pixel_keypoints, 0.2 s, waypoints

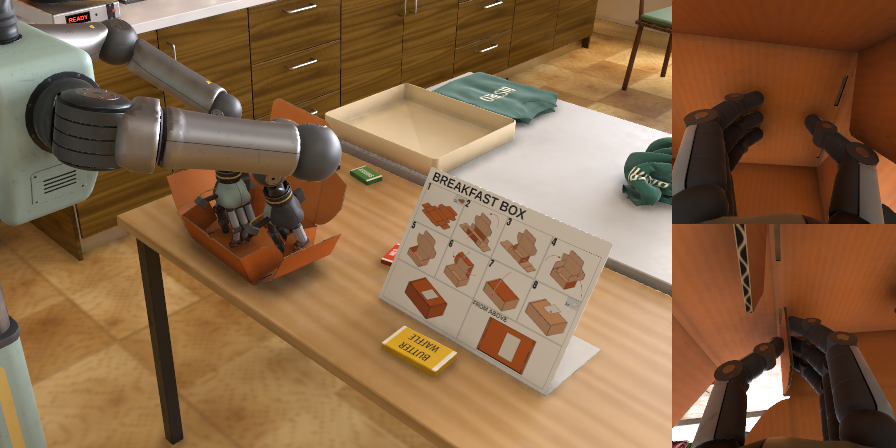R -93 47 1804, 18 69 70, -68 -42 60, 0, tips 0 -7 144, 23 11 148, 0 8 147, -23 6 146. L -246 20 1914, 0 86 51, -65 -39 65, 45, tips 0 32 145, 23 -30 147, 0 -30 147, -23 -31 147. Base. Camera 1011, 0 -86 -51

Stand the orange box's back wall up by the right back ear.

R446477502460536501454531501t500510496i500488495m500494497r500496499 L395452503388507505406526503t500500500i500494502m500497502r500497502 B500500500
